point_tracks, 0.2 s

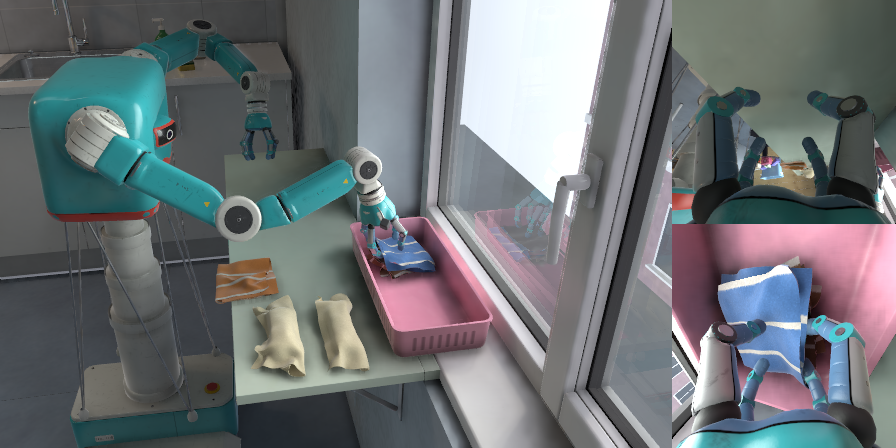R 120 47 1433, 29 82 49, -79 -8 61, 56, tips 0 -34 123, 34 0 123, 0 35 123, -35 0 123. L -227 -204 1843, 5 99 13, 77 -12 63, 69, tips 0 41 123, 42 0 123, 0 -41 123, -41 0 123. Base. Camera 768, -1 -88 -47
0: (372.8, 200.3, 1.374)
1: (400.3, 245.0, 1.410)
2: (372.9, 241.7, 1.456)
3: (0.000, -0.034, 0.123)
4: (0.034, 0.000, 0.123)
5: (0.000, 0.035, 0.123)
6: (-0.035, 0.000, 0.123)
10: (256.5, 114.4, 1.827)
11: (271.7, 154.1, 1.871)
12: (246.5, 155.7, 1.815)
13: (0.000, 0.041, 0.123)
14: (0.042, 0.000, 0.123)
15: (0.000, -0.041, 0.123)
16: (-0.041, 0.000, 0.123)
base: (0.000, 0.000, 0.000)

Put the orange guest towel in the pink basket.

0: (372.9, 199.7, 1.374)
1: (399.3, 245.1, 1.410)
2: (372.0, 241.5, 1.455)
6: (-0.034, 0.000, 0.123)
10: (256.6, 114.4, 1.827)
11: (271.8, 154.1, 1.871)
12: (246.5, 155.7, 1.815)
15: (0.000, -0.042, 0.123)
16: (-0.042, 0.000, 0.123)
